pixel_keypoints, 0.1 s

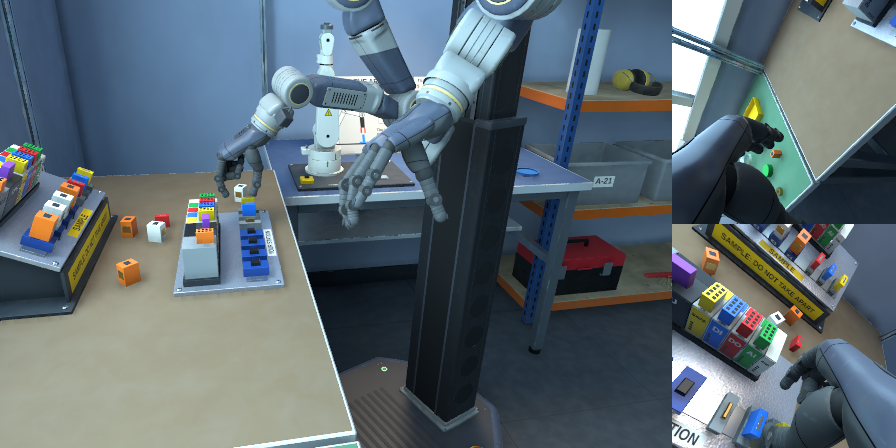R -200 -68 1039, -3 91 41, -98 5 -19, 25, tips 15 19 124, 15 73 125, 6 44 71, -10 40 62, -22 39 56. L 74 -11 626, 5 100 2, 98 -5 19, 96, tips 15 12 123, 21 -106 124, 4 -106 125, -13 -107 122, -28 -104 102. Base. Camera 1244, 3 -91 -40

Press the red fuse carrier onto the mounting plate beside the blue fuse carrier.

R373359494387444494368445495t500501500i500500500m500500502r500500502l501500502 L553341500601482500512490500 B500500500
